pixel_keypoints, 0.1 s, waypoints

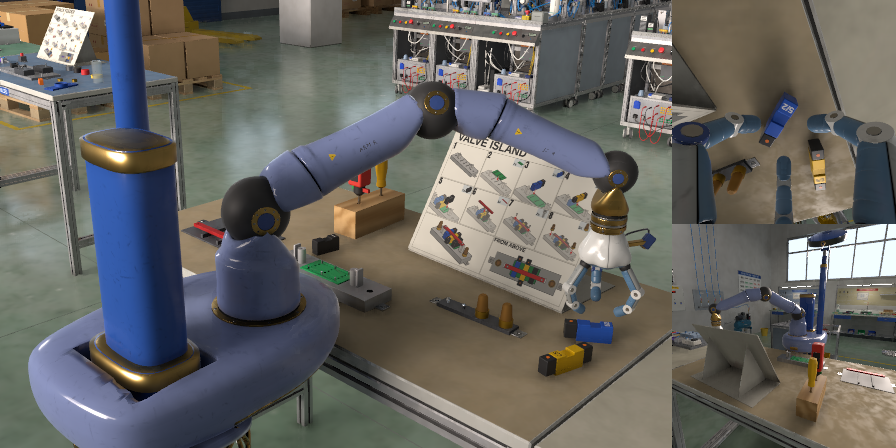R 470 148 1420, 0 93 36, -19 35 -92, 57, tips 0 -37 139, 32 18 138, -32 18 138. Base. Camera 716, 0 -93 -36

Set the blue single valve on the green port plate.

R764547510755625508758652512t500499499i500500500m500500500 B500500500
